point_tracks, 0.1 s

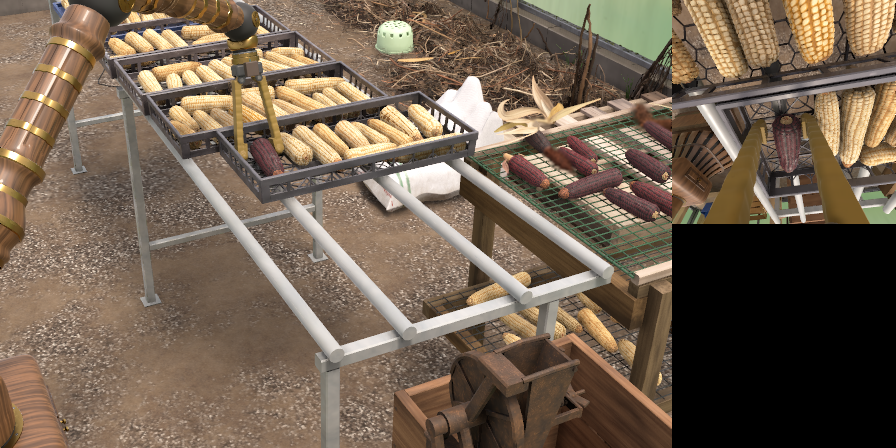R -193 -188 2393, 14 97 21, 91 -20 36, 70. Camera 1923, 0 -86 -51
0: (251.2, 101.2, 2.368)
1: (241.5, 151.8, 2.377)
2: (275.2, 145.5, 2.409)

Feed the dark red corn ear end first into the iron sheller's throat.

0: (251.2, 101.4, 2.368)
1: (249.1, 150.5, 2.384)
2: (267.9, 147.0, 2.402)
